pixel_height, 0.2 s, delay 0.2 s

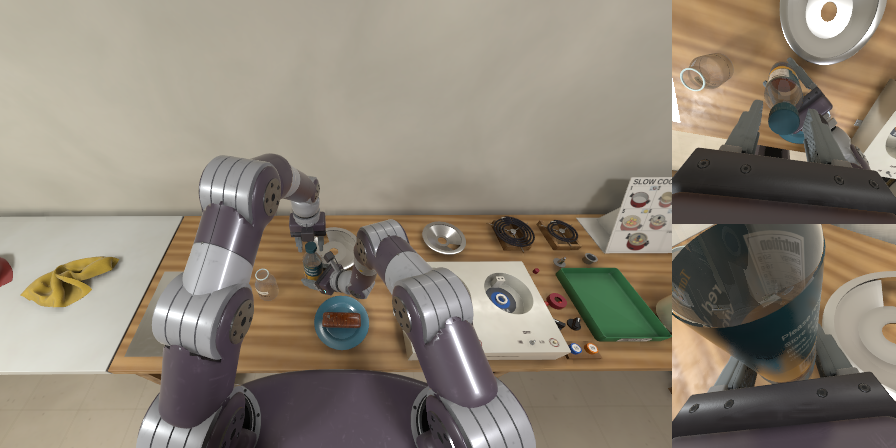R -83 821 486, -70 54 47, 56 0 83, 62. L -75 648 482, 1 100 0, 100 0 5, 50. Base. Head 0 49. Camera 889, 0 75 66, 100 0 0

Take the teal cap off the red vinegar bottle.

R311274069500500500494 L310245241500500500477 B500500500
